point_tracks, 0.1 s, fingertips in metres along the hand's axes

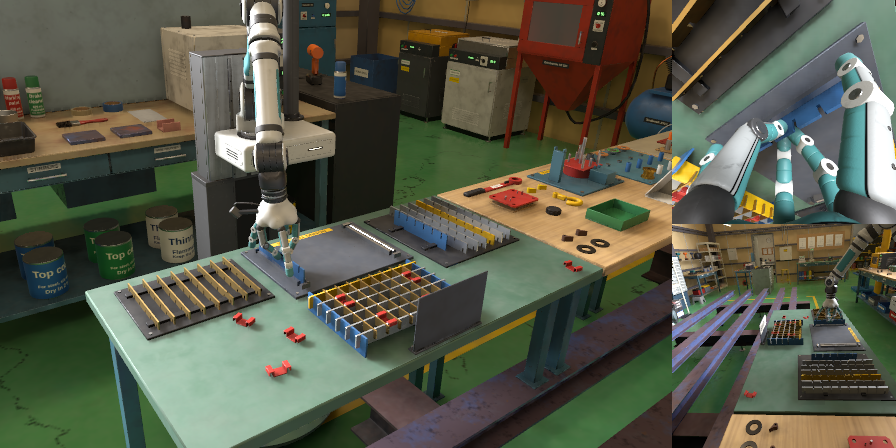R -137 73 1425, 4 89 45, 81 -30 51, 2, tips 0 -7 146, 89 -29 145, 6 8 148, -6 8 148, -89 -29 145. Base. Camera 703, 3 -91 -41
0: (275.0, 208.6, 1.371)
1: (275.6, 254.0, 1.420)
2: (283.3, 251.0, 1.431)
3 thumb: (0.000, -0.007, 0.146)
4 index: (0.089, -0.029, 0.145)
5 middle: (0.006, 0.008, 0.148)
6 ring: (-0.006, 0.008, 0.148)
7 little: (-0.089, -0.029, 0.145)
base: (0.000, 0.000, 0.000)

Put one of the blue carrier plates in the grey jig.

0: (275.0, 208.8, 1.371)
1: (275.4, 254.1, 1.420)
2: (283.4, 251.1, 1.431)
3 thumb: (0.000, -0.008, 0.146)
5 middle: (0.007, 0.008, 0.148)
6 ring: (-0.006, 0.008, 0.147)
